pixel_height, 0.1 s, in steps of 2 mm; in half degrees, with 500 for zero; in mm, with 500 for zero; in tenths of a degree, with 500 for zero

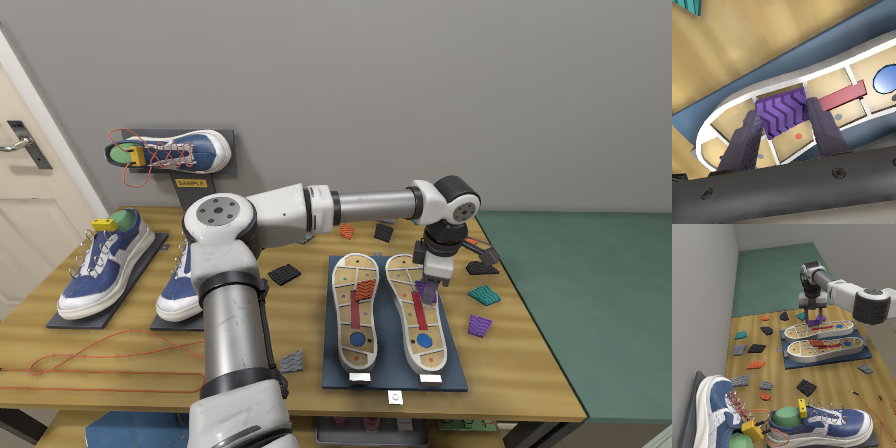R 196 502 415, 0 100 0, -27 0 -96, 45. Base. Camera 1367, 0 62 78, 100 0 0

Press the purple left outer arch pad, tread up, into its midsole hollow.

R427287432500499500490 B500500500
